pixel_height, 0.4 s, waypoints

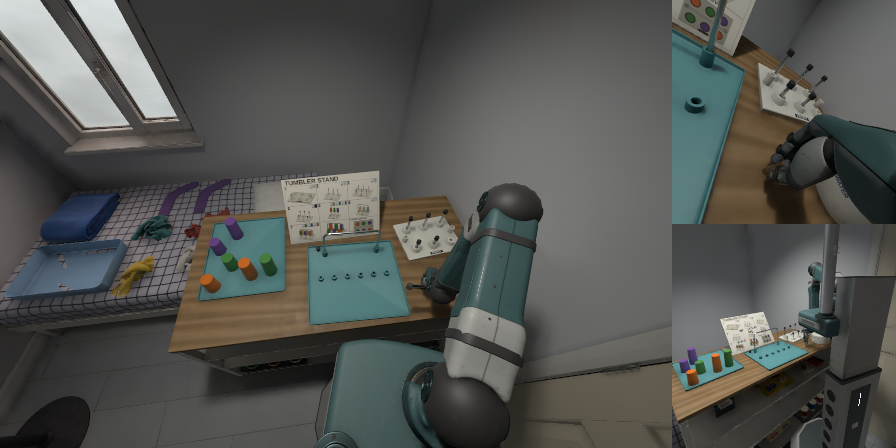R 351 913 393, -1 100 0, 42 0 91, 3, tips 15 36 125, 24 55 126, 6 53 126. Base. Camera 959, 0 79 61, 100 0 0

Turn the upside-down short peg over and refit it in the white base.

R424283054500500500497t501511496i499496498m500497497 B500500500
